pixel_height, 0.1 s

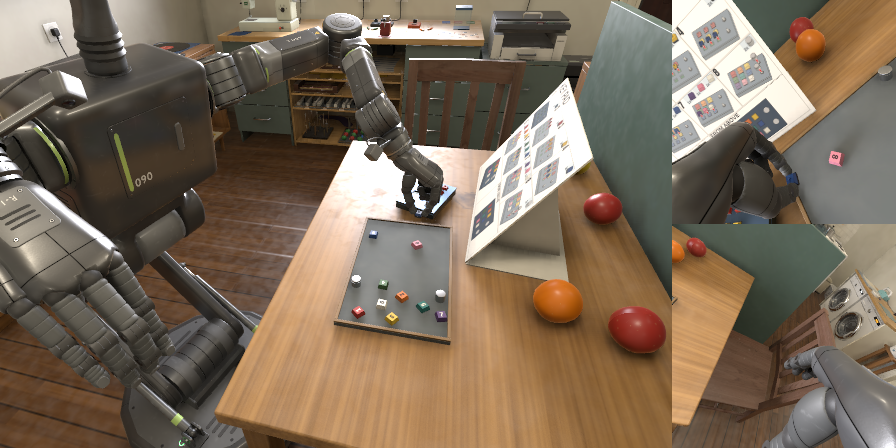R -209 271 228, 0 100 0, 87 0 -50, 96, tips 15 -12 123, 21 106 124, 4 106 125, -13 107 122, -28 104 102. L 166 498 711, 0 100 0, -94 0 34, 2, tips 15 -34 124, 16 -58 126, 6 -44 72, -9 -41 64, -21 -39 58. Camera 560, -2 60 80, 100 4 0

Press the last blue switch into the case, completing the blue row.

R112321289 L418192062500513500498t500498499i501502499m500500500r500500500l500500501
